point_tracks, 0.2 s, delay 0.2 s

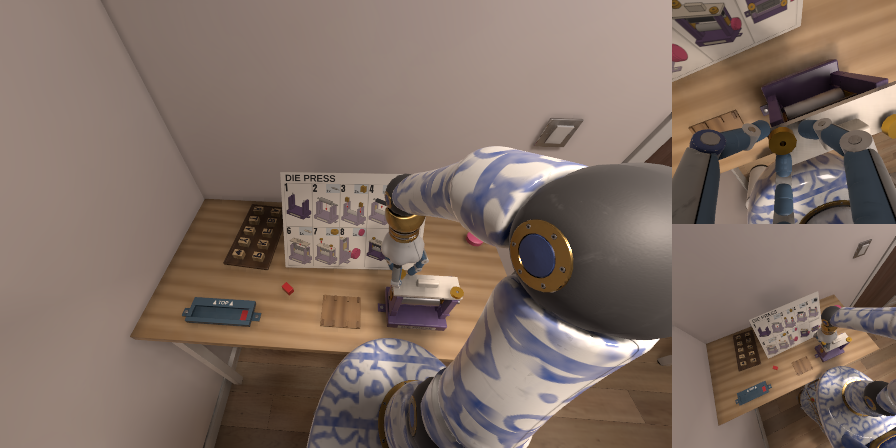R 158 118 654, 13 67 73, 59 53 -60, 33, tips 0 -25 147, 22 13 147, -21 12 146. Base. Camera 743, 0 -65 -76
0: (402.0, 240.6, 0.567)
1: (391.7, 264.5, 0.670)
2: (407.9, 278.6, 0.638)
3: (0.000, -0.025, 0.147)
4: (0.022, 0.013, 0.147)
5: (-0.021, 0.012, 0.146)
base: (0.000, 0.000, 0.000)

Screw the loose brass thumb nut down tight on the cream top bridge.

0: (402.2, 239.7, 0.563)
1: (388.7, 270.9, 0.654)
2: (411.2, 270.4, 0.647)
4: (0.022, 0.012, 0.146)
5: (-0.022, 0.012, 0.146)
